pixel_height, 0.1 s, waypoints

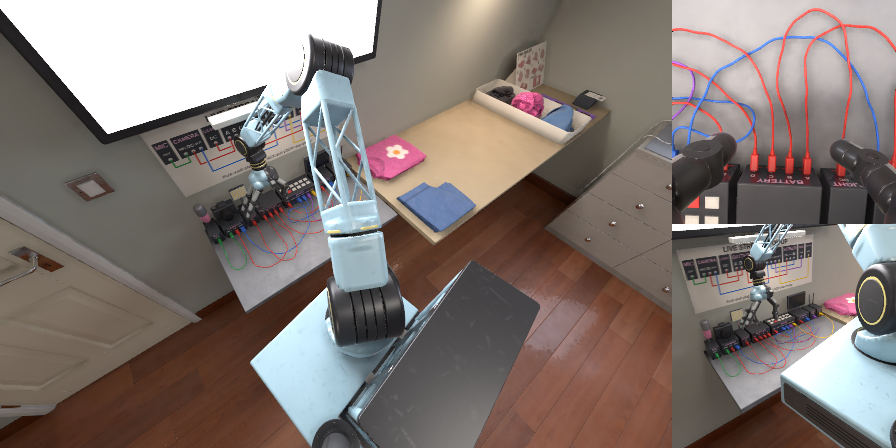R -273 817 706, 14 97 -19, -81 0 -59, 80, tips 0 -53 176, 30 125 157, 0 50 178, -30 125 157. Base. Camera 995, 0 81 58, 100 0 0

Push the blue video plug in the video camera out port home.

R272201172521500515500t500500500i500500500m500500500r500501500 B500500500
